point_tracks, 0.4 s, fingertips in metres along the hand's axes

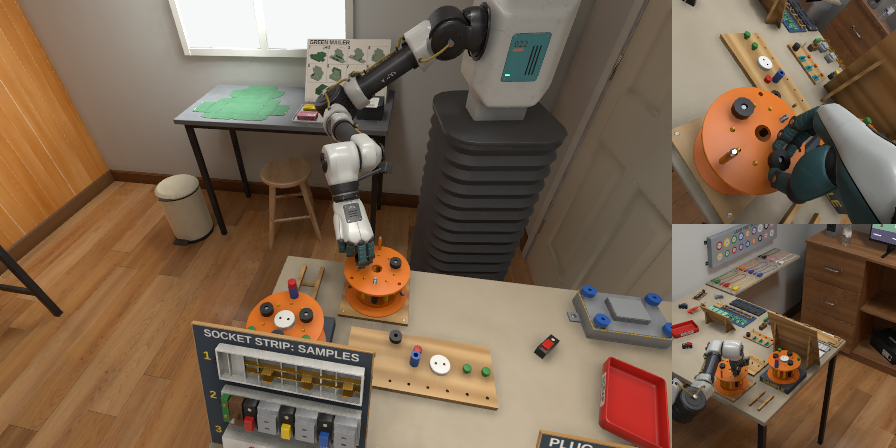R 55 73 790, 4 75 66, 26 63 -73, 19, tips 16 31 124, 25 65 125, 6 65 125, -10 41 57, -22 41 52. Base. Camera 685, -4 -76 -65
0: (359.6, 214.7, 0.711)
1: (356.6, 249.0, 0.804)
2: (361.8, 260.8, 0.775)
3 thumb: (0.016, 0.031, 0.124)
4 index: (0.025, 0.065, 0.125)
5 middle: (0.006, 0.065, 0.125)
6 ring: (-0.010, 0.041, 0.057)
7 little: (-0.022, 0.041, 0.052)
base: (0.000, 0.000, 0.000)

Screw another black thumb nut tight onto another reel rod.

0: (359.2, 215.0, 0.711)
1: (361.1, 251.8, 0.797)
2: (356.8, 258.6, 0.782)
3 thumb: (0.017, 0.046, 0.119)
4 index: (0.023, 0.056, 0.122)
5 middle: (0.006, 0.056, 0.121)
6 ring: (-0.010, 0.043, 0.056)
7 little: (-0.022, 0.042, 0.050)
